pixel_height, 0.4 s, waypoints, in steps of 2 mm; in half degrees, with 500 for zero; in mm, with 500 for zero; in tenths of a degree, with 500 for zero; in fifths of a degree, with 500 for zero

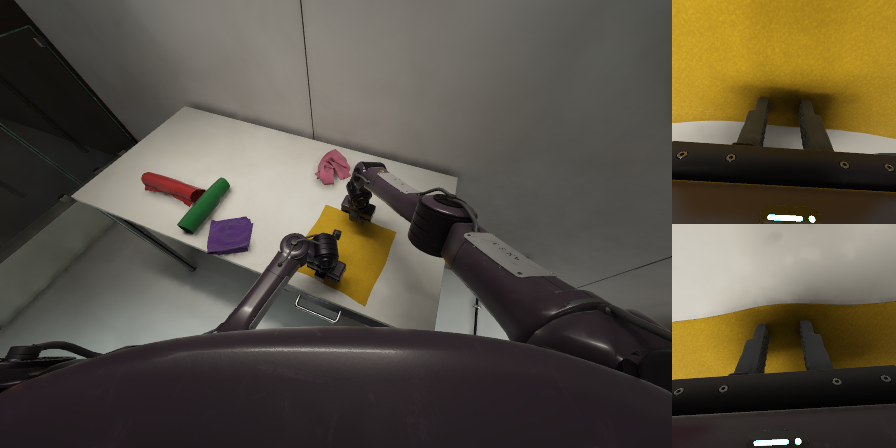R 84 747 481, 7 99 14, 89 0 -45, 32. L -29 748 259, 0 100 0, 89 0 -45, 31. Base. Head 0 58. Camera 1642, 0 85 53, 100 0 0

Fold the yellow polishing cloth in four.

R357220446500500500486 L326276445500500500486 B500500500 E500500
